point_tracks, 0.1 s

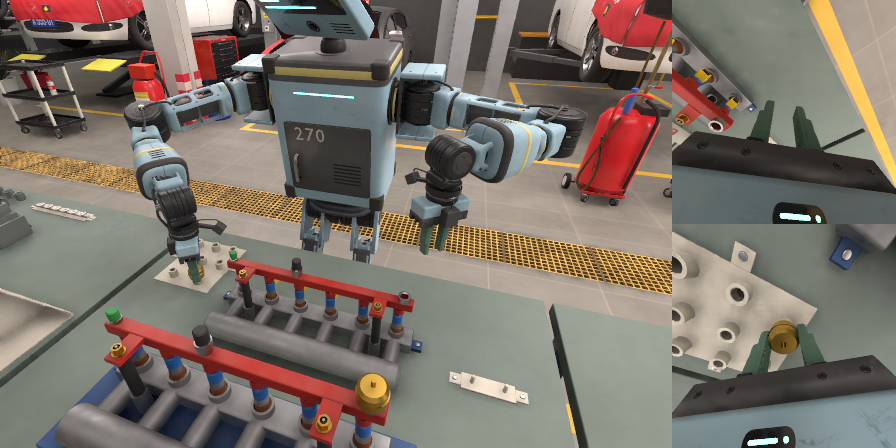R -368 127 918, -1 84 54, 35 50 -79, 37. L 211 49 769, -1 84 54, 93 -18 31, 28. Base. Camera 1486, 0 -84 -54
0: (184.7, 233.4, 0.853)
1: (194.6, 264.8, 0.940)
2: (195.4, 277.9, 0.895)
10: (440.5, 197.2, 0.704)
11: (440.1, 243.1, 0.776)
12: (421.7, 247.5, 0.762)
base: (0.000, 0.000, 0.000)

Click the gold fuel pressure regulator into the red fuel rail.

0: (184.1, 230.4, 0.848)
1: (194.2, 263.3, 0.931)
2: (194.8, 274.2, 0.894)
10: (440.5, 197.3, 0.704)
11: (440.1, 243.1, 0.776)
12: (421.7, 247.6, 0.762)
